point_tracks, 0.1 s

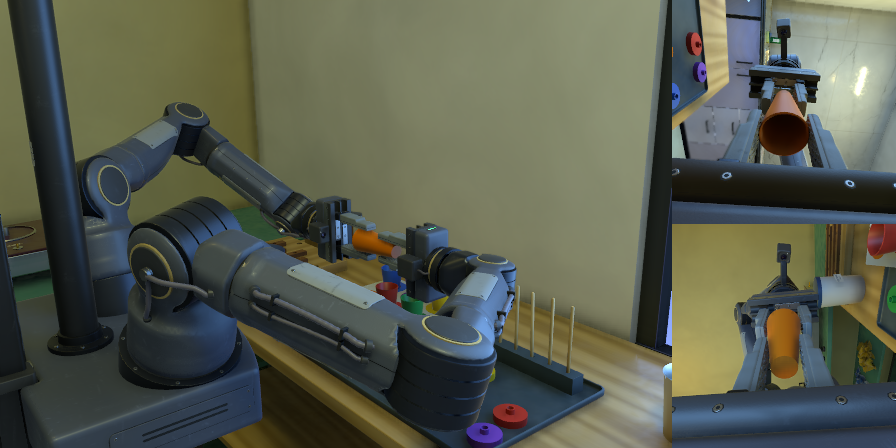R 84 40 1131, -58 -21 79, 4 96 28, 29. L 53 29 1171, 59 21 -78, -4 -96 -28, 42. Base. Camera 1380, -4 -96 -28
0: (436.9, 265.6, 1.036)
1: (385.8, 232.8, 1.124)
2: (386.2, 261.1, 1.138)
10: (325.6, 225.2, 1.265)
11: (365.8, 222.4, 1.162)
12: (366.7, 257.1, 1.180)
base: (0.000, 0.000, 0.000)

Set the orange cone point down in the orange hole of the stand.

0: (436.9, 265.8, 1.037)
1: (385.8, 225.8, 1.121)
2: (386.2, 267.4, 1.141)
10: (325.6, 225.5, 1.265)
11: (365.9, 224.1, 1.163)
12: (366.7, 256.0, 1.179)
